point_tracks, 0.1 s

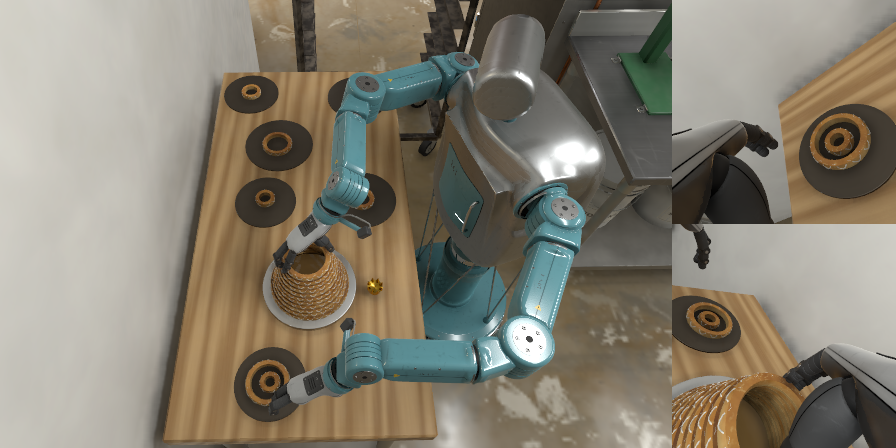R -69 79 1063, -2 54 84, -91 34 -24, 96, tips 15 -15 122, 21 102 125, 5 103 126. L -57 353 955, -1 54 84, 95 -26 17, 96, tips 15 26 115, 21 -118 117, 4 -120 117. Base. Camera 1976, 1 -54 -84
0: (302.7, 229.9, 0.962)
1: (327.9, 248.6, 1.077)
2: (281.3, 266.8, 1.049)
3: (0.015, -0.015, 0.122)
4: (0.021, 0.102, 0.125)
5: (0.005, 0.103, 0.126)
10: (304.6, 379.3, 0.853)
11: (334.3, 385.0, 0.965)
12: (280.2, 403.0, 0.945)
13: (0.015, 0.026, 0.115)
14: (0.021, -0.118, 0.117)
15: (0.004, -0.120, 0.117)
base: (0.000, 0.000, 0.000)

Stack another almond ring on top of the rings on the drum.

0: (302.6, 229.1, 0.960)
1: (327.9, 247.9, 1.074)
2: (281.2, 266.2, 1.046)
3: (0.015, -0.016, 0.122)
4: (0.021, 0.104, 0.124)
5: (0.005, 0.105, 0.126)
10: (286.6, 368.5, 0.861)
11: (316.8, 373.7, 0.975)
12: (264.2, 395.9, 0.949)
13: (0.015, 0.018, 0.120)
14: (0.021, -0.112, 0.121)
15: (0.004, -0.109, 0.124)
